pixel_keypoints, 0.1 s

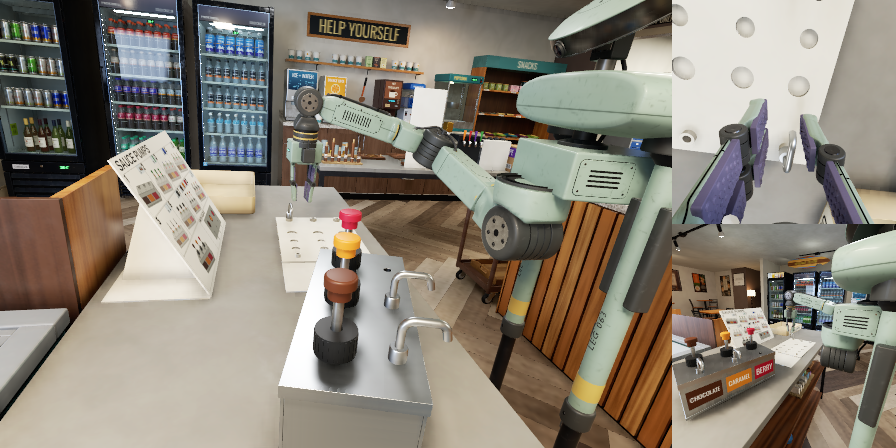R -96 -83 1023, -11 91 40, -93 5 -36, 26. Base. Camera 397, 8 -94 -34

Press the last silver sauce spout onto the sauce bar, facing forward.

R460391545465451543449451548 B500500500
